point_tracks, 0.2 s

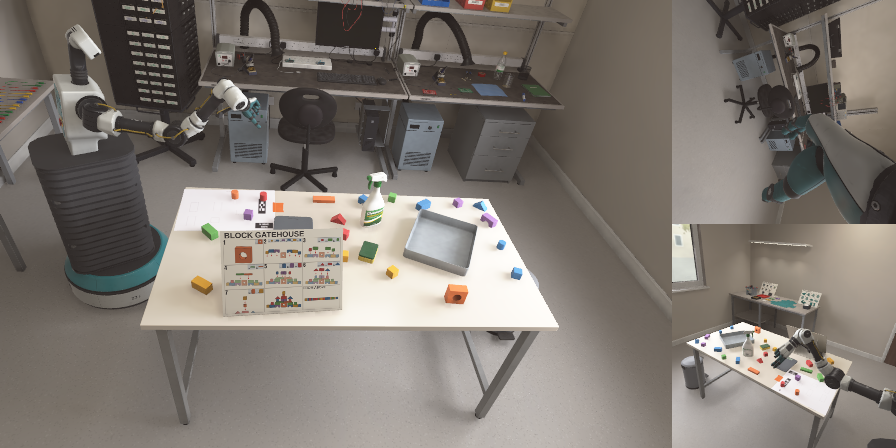R -356 -468 1977, 45 51 73, -27 -71 65, 87, tips 15 -4 124, 24 98 125, 6 98 125, -10 40 66, -22 39 60. Base. Camera 1256, 10 -77 -63
0: (239.6, 99.8, 1.889)
1: (257.6, 125.6, 1.942)
2: (254.1, 112.5, 2.012)
3: (0.015, -0.004, 0.124)
4: (0.024, 0.098, 0.125)
5: (0.006, 0.098, 0.125)
6: (-0.010, 0.040, 0.066)
7: (-0.022, 0.039, 0.060)
base: (0.000, 0.000, 0.000)

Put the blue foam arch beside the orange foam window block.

0: (239.7, 99.9, 1.889)
1: (257.7, 125.7, 1.942)
2: (254.1, 112.6, 2.012)
3: (0.015, -0.005, 0.124)
6: (-0.010, 0.040, 0.065)
7: (-0.021, 0.039, 0.060)
base: (0.040, 0.000, -0.033)
